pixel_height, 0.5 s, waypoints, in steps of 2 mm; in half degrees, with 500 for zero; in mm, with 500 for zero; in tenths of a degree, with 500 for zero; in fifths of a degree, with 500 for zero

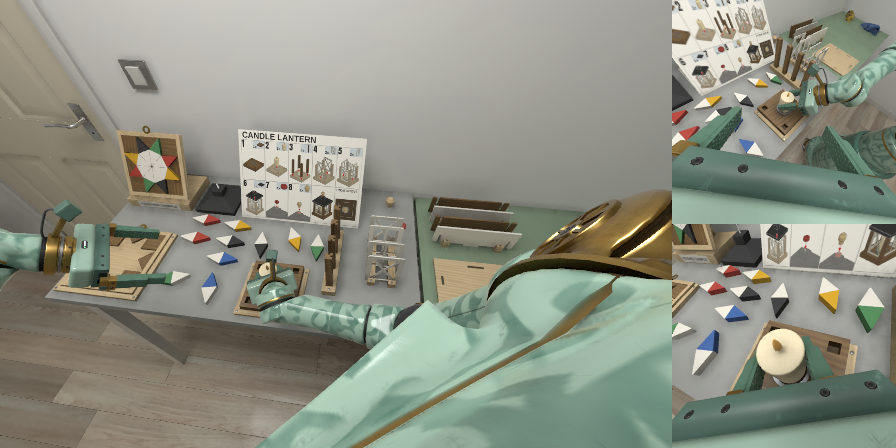R -185 667 399, -31 62 73, 92 1 39, 47. L -363 459 316, 72 58 39, 47 1 -88, 110. Base. Head -38 49. Camera 1544, 0 76 66, 100 0 0

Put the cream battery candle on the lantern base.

R269274435500500500490 B500500500 E501500
